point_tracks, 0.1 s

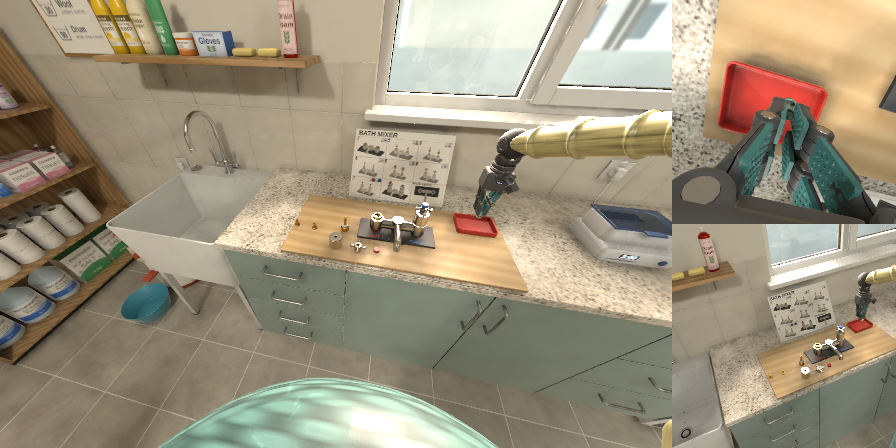R 523 -60 809, 0 75 66, -98 -14 16, 9. Base. Camera 612, 0 -75 -66
0: (495.8, 176.9, 0.730)
1: (484.3, 207.0, 0.806)
2: (475.7, 206.0, 0.811)
base: (0.000, 0.000, 0.000)

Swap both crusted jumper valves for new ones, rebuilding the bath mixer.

0: (500.9, 183.4, 0.745)
1: (488.0, 212.1, 0.822)
2: (482.0, 211.4, 0.825)
